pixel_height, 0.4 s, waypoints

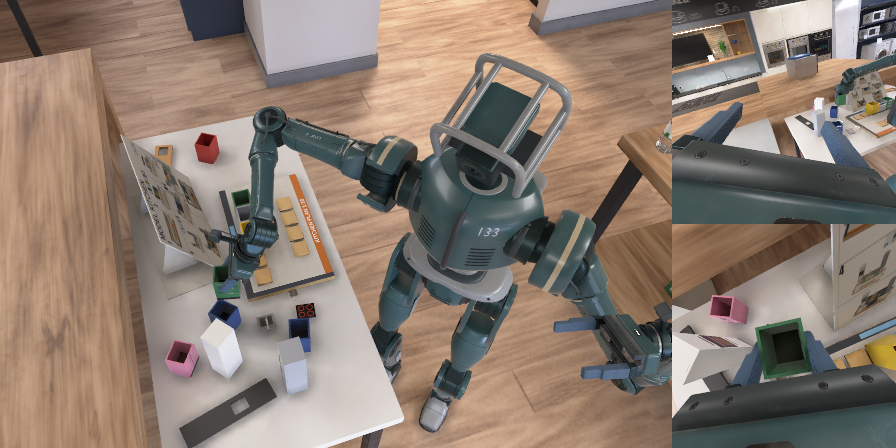R -259 1223 744, -51 86 -5, -9 1 100, 53. L 435 904 412, -100 7 -7, -3 43 90, 110. Base. Camera 1411, 2 80 60, 100 -2 0

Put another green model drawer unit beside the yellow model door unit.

R237272175501449500490 L573347507 B500500500
